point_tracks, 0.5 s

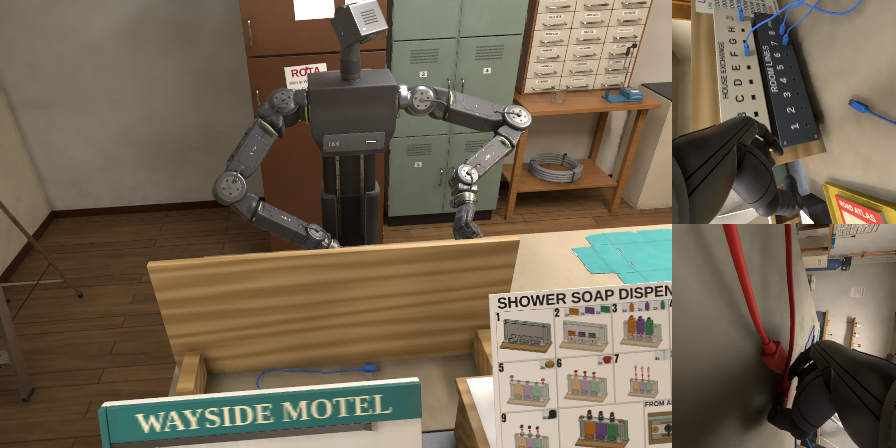R 77 169 1606, 45 88 -13, 81 -34 48, 4, tips 15 27 91, 15 50 92, 6 37 54, -8 34 49, -18 33 44. L 388 61 1411, 53 84 -8, 72 -40 57, 16, tips 14 -19 91, 14 -59 91, 5 -37 63, -8 -34 55, -18 -33 50. Base. Camera 1019, -4 -84 -54
0: (342.0, 242.7, 1.622)
1: (356.3, 277.6, 1.600)
2: (362.2, 274.6, 1.612)
3: (0.015, 0.027, 0.091)
4: (0.015, 0.050, 0.092)
5: (0.006, 0.037, 0.054)
6: (-0.008, 0.034, 0.049)
7: (-0.018, 0.033, 0.044)
10: (450.3, 208.7, 1.421)
11: (477.5, 242.1, 1.422)
12: (470.2, 247.5, 1.401)
13: (0.014, -0.019, 0.091)
14: (0.014, -0.059, 0.091)
15: (0.005, -0.037, 0.063)
16: (-0.008, -0.034, 0.055)
17: (-0.018, -0.033, 0.050)
base: (0.000, 0.000, 0.000)

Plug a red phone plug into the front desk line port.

0: (340.1, 235.8, 1.596)
1: (354.2, 271.2, 1.574)
2: (359.3, 268.9, 1.583)
3: (0.016, 0.041, 0.083)
4: (0.018, 0.034, 0.082)
5: (0.006, 0.038, 0.052)
6: (-0.009, 0.035, 0.047)
7: (-0.018, 0.034, 0.044)
10: (450.3, 208.6, 1.421)
11: (477.5, 242.0, 1.422)
12: (470.2, 247.5, 1.401)
14: (0.014, -0.060, 0.091)
15: (0.005, -0.037, 0.062)
17: (-0.017, -0.033, 0.050)
